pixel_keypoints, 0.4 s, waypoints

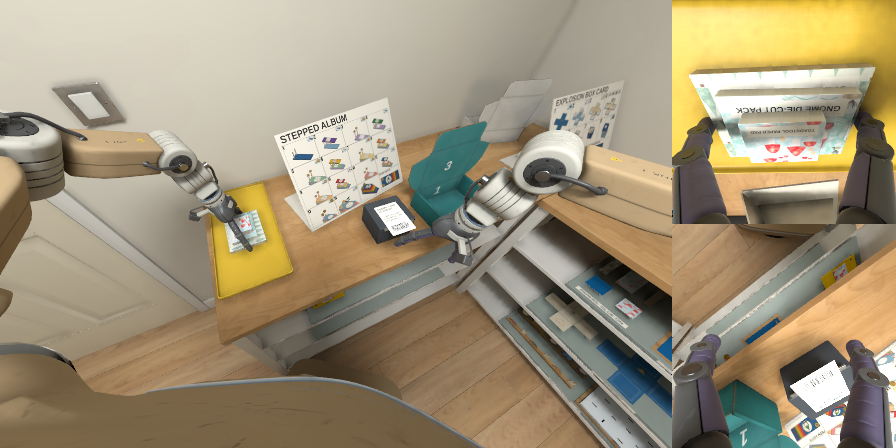R 229 69 569, -21 50 84, -95 -29 -7, 126, tips 0 -75 146, 0 74 147. L -291 17 711, 19 55 81, -43 -70 58, 126, tips 0 79 144, 0 -79 144. Base. Head 12 50. Camera 573, 0 -64 -77

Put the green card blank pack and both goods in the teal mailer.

R620504500t500500500i500500500 L385472501405484497413530505t500485505i500522507 B500500500
